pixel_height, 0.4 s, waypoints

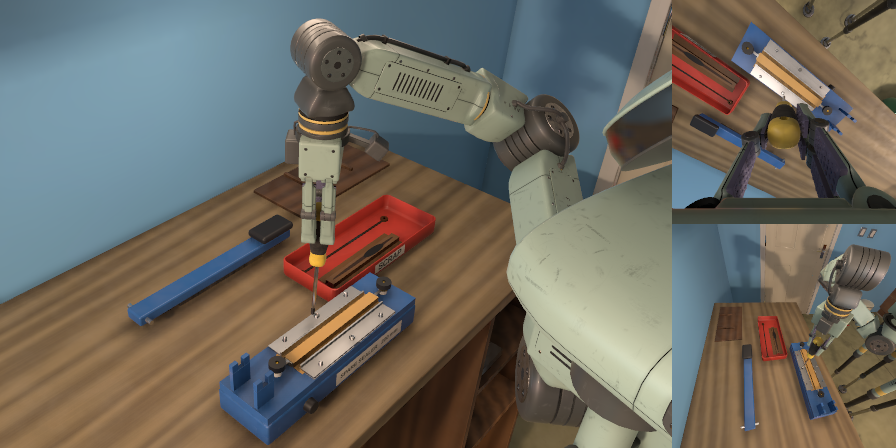R -1 548 785, 0 100 0, -8 0 -100, 31. Base. Camera 793, 2 57 82, 100 -4 0

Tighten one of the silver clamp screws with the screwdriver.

R320221246500391500491 B500500500
